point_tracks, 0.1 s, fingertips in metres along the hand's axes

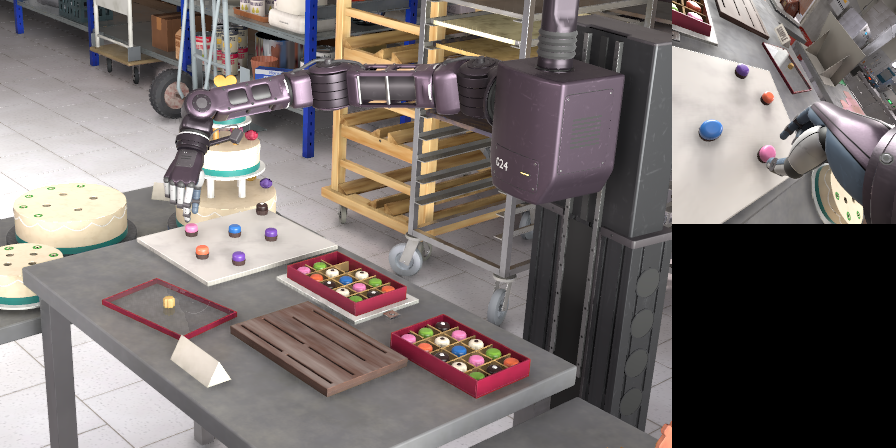R -274 -22 2118, -3 93 37, -20 35 -91, 19, tips 13 18 104, 13 61 105, 5 36 62, -8 34 55, -18 33 50. Base. Camera 828, 3 -93 -37
0: (189.1, 150.8, 2.074)
1: (193.6, 207.9, 2.135)
2: (187.0, 214.9, 2.100)
3 thumb: (0.013, 0.018, 0.104)
4 index: (0.013, 0.061, 0.105)
5 middle: (0.005, 0.036, 0.062)
6 ring: (-0.008, 0.034, 0.055)
7 little: (-0.018, 0.033, 0.050)
base: (0.000, 0.000, 0.000)

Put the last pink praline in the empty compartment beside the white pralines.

0: (189.0, 153.2, 2.076)
1: (193.5, 210.1, 2.138)
2: (186.9, 217.1, 2.103)
3 thumb: (0.013, 0.017, 0.104)
7 little: (-0.018, 0.033, 0.049)
